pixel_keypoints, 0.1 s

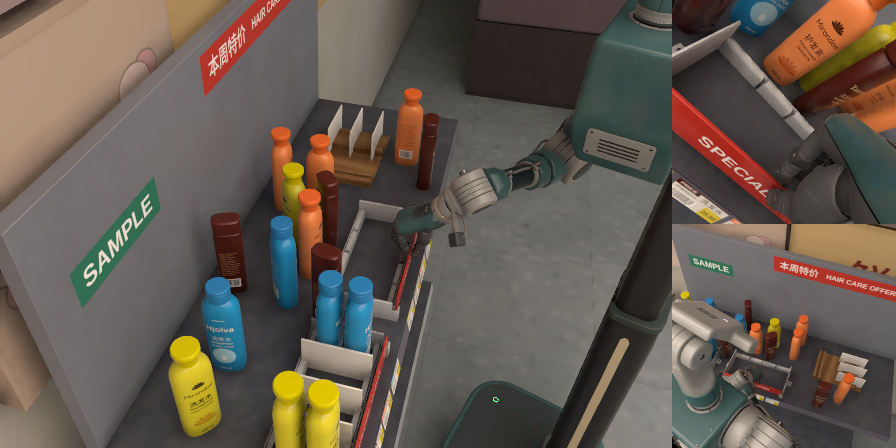R 158 57 1335, 1 63 77, -98 -16 14, 0, tips 15 38 125, 21 51 126, 4 51 124, -13 50 122, -27 49 109. Base. Camera 975, 1 -76 -65

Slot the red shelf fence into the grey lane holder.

R576491505577545504565542505t503522492i499493497m500495497r500498499l500501500
